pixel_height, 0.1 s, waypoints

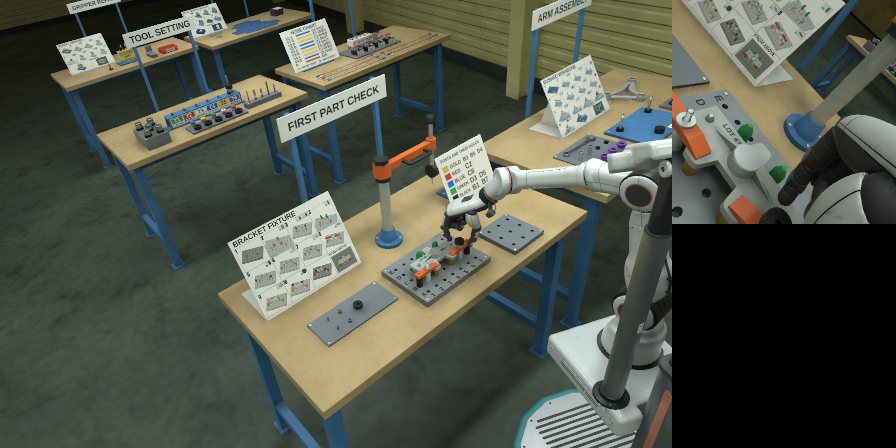R 281 1100 1381, -3 100 2, -86 -4 50, 31, tips 21 30 176, 22 103 178, 9 62 103, -14 57 90, -31 57 81. Base. Camera 1211, -8 57 81, 99 14 0

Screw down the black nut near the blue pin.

R459238111500499501501t500500500i500500500m500500500r500500503l501500503 B500501500
